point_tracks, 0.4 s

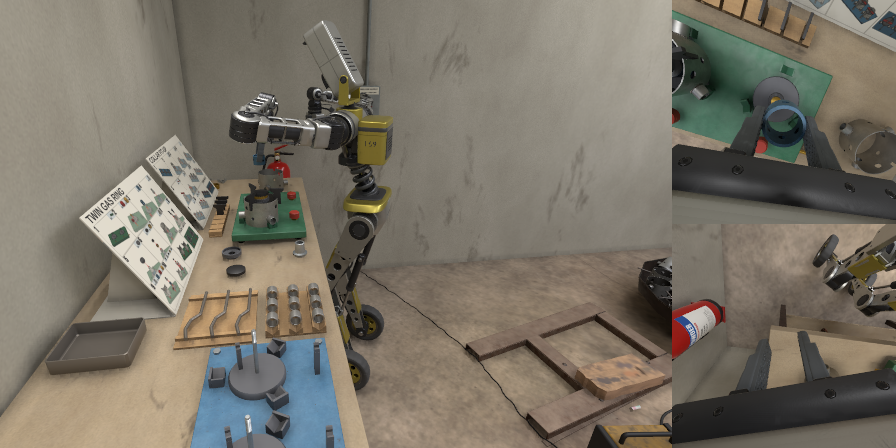R -101 -424 1900, 0 92 40, 50 35 -79, 33. L -298 -257 1483, -21 92 33, -28 -38 88, 44. Base. Camera 571, 1 -92 -40
0: (314.1, 112.2, 1.852)
1: (312.1, 136.4, 1.921)
2: (317.0, 138.2, 1.879)
10: (262.2, 125.2, 1.443)
11: (256.9, 154.6, 1.511)
12: (258.7, 158.4, 1.455)
base: (0.000, 0.000, 0.000)

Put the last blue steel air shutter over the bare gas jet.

0: (314.2, 112.2, 1.852)
1: (312.2, 136.3, 1.921)
2: (317.1, 138.1, 1.879)
10: (262.3, 125.1, 1.443)
11: (257.1, 154.8, 1.507)
12: (258.6, 158.0, 1.459)
base: (0.000, 0.000, 0.236)
